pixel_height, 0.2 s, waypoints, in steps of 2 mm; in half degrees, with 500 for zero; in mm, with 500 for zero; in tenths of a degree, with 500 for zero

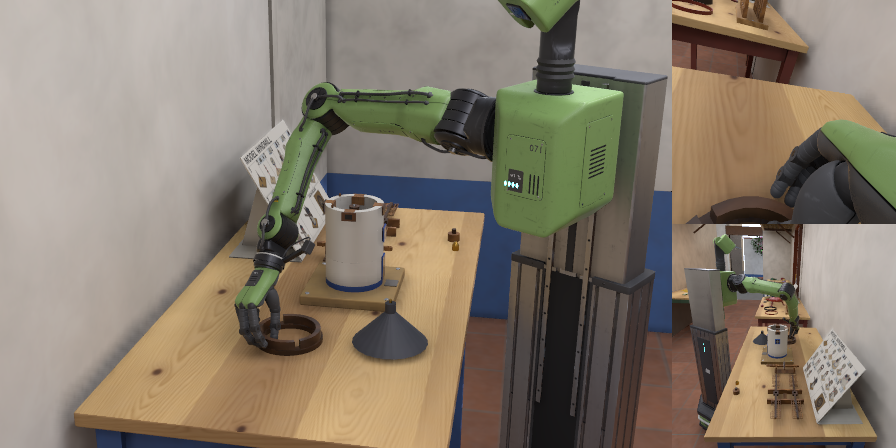R -142 815 1607, 20 96 -18, -66 0 -75, 20, tips 15 29 124, 23 64 125, 6 65 125, -10 40 66. Base. Camera 1643, 0 34 94, 100 0 0

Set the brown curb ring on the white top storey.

R266337414500500500493t500504500i500495500m500495500r500500500 B500500500
